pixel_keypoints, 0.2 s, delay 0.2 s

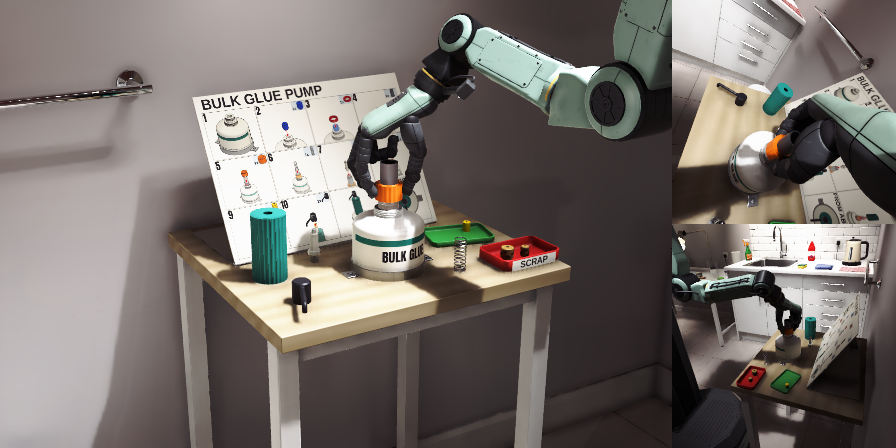R 87 -63 1536, 2 94 33, -100 1 1, 36, tips 19 28 148, 31 83 150, 8 83 149, -13 48 74. Camera 607, -1 -94 -34

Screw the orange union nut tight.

R552334500562444494541439506t502515497i499492498m500493498r500501496
